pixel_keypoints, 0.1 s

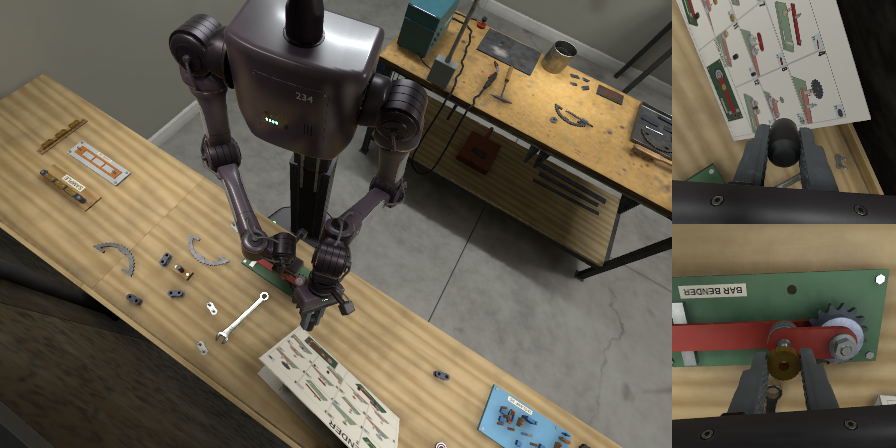R -167 150 1094, -12 41 90, 86 49 -11, 26. L -64 242 830, -25 80 55, -81 14 -57, 23. Base. Camera 1967, 11 -42 -90

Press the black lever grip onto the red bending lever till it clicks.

R448550506443563505452572506 L484594500467647503479641497 B500500500
